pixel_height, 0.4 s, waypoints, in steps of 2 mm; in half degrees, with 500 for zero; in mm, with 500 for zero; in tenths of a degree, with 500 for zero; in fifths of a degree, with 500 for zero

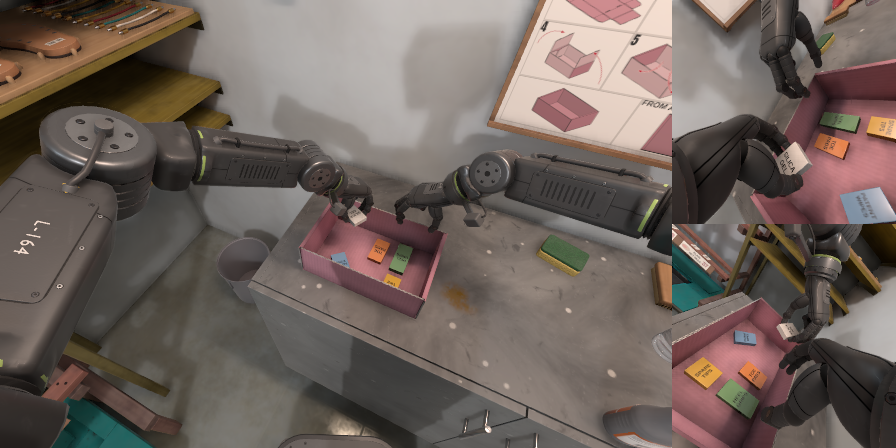R 171 517 415, 0 100 0, -90 0 45, 53, tips 13 7 104, 20 72 105, 5 72 105, -9 33 56, -18 33 50. L 43 532 454, 0 100 -1, -83 -1 -55, 30, tips 13 -16 104, 20 -59 105, 5 -59 105, -9 -36 47, -18 -35 43. Base. Head 2 51. Camera 1466, 0 78 62, 100 0 0

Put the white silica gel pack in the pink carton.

R423224475499500500501t500499500i500500500m500501500r500500500l500500500 L355239417501500500485t500487497i500506498m500507498r500500500l501501501 E500500
